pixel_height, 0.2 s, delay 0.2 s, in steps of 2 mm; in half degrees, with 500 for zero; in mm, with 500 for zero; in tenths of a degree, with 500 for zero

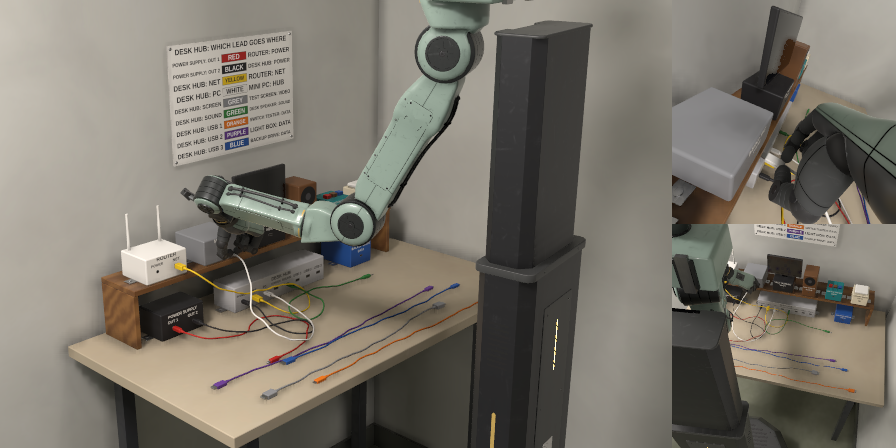R -252 807 2160, -20 95 24, 69 -4 73, 0, tips 24 42 128, 25 68 130, 8 54 74, -14 52 66. Base. Camera 1760, 0 32 95, 100 0 0

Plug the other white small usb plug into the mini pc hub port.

R232256476499495499501t501509495i501491495m500499501r500500500 B500500500
